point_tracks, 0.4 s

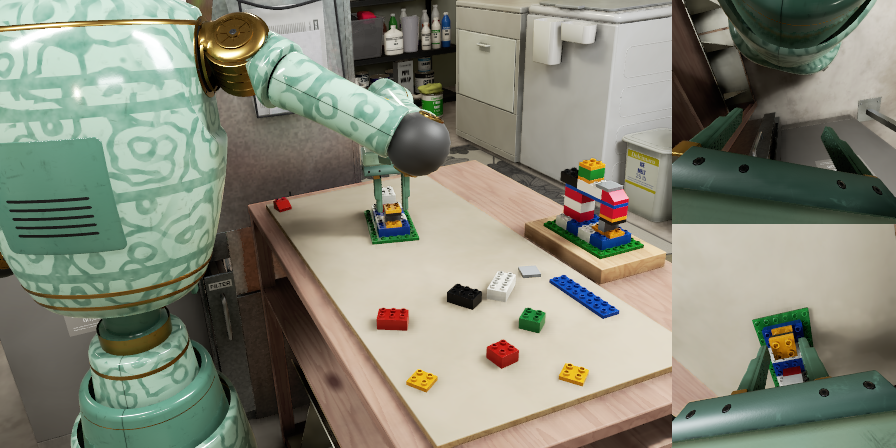R 114 -40 1256, 7 90 43, -99 10 -3, 41. L -369 140 1360, 7 91 41, -99 4 10, 110. Base. Camera 1321, -8 -91 -41
0: (389.1, 146.6, 1.205)
1: (406.1, 201.8, 1.257)
2: (376.4, 204.7, 1.255)
10: (155.9, 237.8, 1.311)
11: (137.9, 287.9, 1.367)
12: (195.4, 286.3, 1.354)
base: (0.000, 0.000, 0.000)

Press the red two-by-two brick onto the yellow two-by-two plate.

0: (388.4, 144.3, 1.203)
1: (405.5, 199.7, 1.255)
2: (375.8, 202.6, 1.253)
10: (155.9, 237.9, 1.311)
11: (137.8, 288.0, 1.367)
12: (195.3, 286.4, 1.354)
